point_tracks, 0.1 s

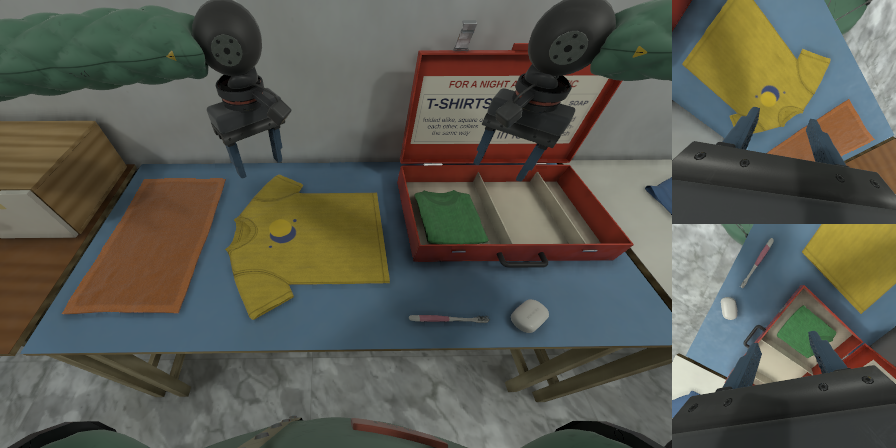R 303 -109 539, 1 64 77, -80 -46 39, 67. L -146 -117 556, 0 64 77, -80 46 -39, 66. Base. Head 0 50. Camera 684, 0 -64 -77
0: (532.9, 101.7, 0.446)
1: (524.3, 173.4, 0.522)
2: (476.3, 155.3, 0.556)
10: (243.2, 100.8, 0.463)
11: (237.4, 170.3, 0.539)
12: (278.2, 152.9, 0.572)
base: (0.000, 0.000, 0.000)
head: (-0.001, 0.871)

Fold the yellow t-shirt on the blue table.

0: (507.1, 119.2, 0.464)
1: (498.9, 187.2, 0.538)
2: (459.4, 167.0, 0.575)
10: (239.6, 122.4, 0.468)
11: (237.0, 189.5, 0.542)
12: (272.2, 169.2, 0.579)
